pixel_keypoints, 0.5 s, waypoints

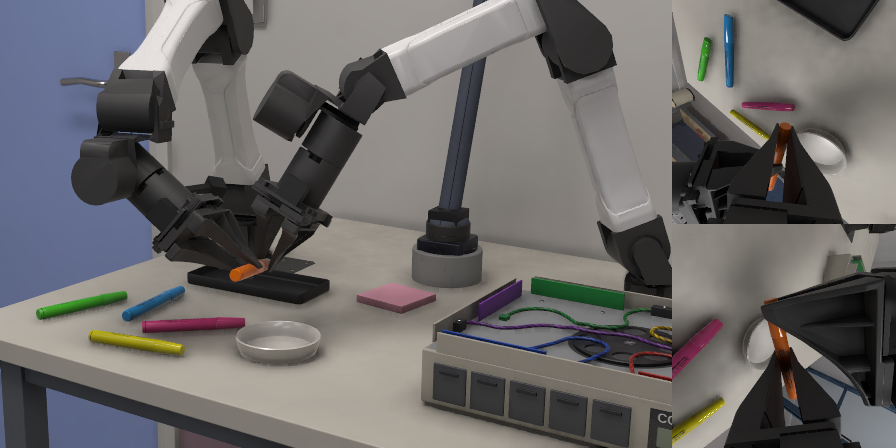R -103 50 1317, 73 68 -12, 65 -73 -21, 14. L -84 45 1367, -52 85 9, 83 53 -16, 13. Camera 452, 1 -97 -24

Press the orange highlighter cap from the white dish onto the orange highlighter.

R342462499407573497419551499 L481429498439561498423546497
